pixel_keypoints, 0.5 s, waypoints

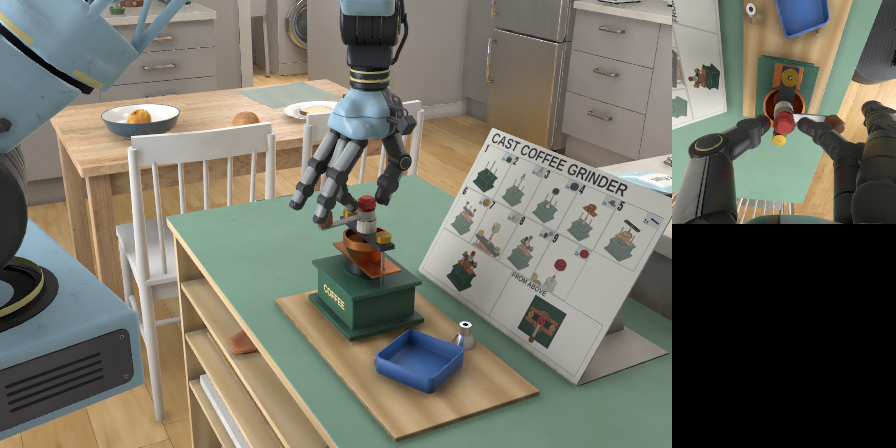R 50 -45 1225, 0 92 39, -85 21 -49, 35, tips 0 -30 176, 30 104 171, 0 28 178, -30 111 168. Camera 1445, 0 -92 -39

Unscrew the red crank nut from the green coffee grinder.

R530348500545451501514462500t500499500i500520486m500500500r500512491
